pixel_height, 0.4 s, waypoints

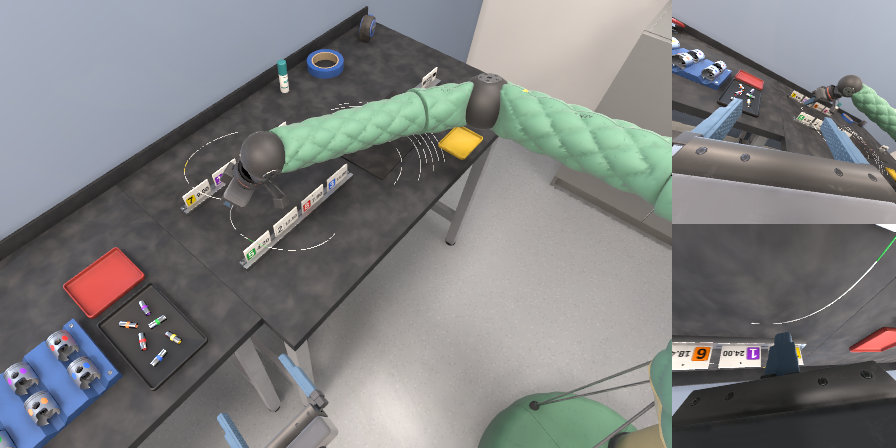R -244 772 601, -51 85 15, -27 0 -96, 0. L -120 666 162, -63 7 77, 72 -29 62, 110. Camera 826, -1 82 57, 100 1 0

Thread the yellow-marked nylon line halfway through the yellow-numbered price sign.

R250200045501467512500 L256390161500500500500
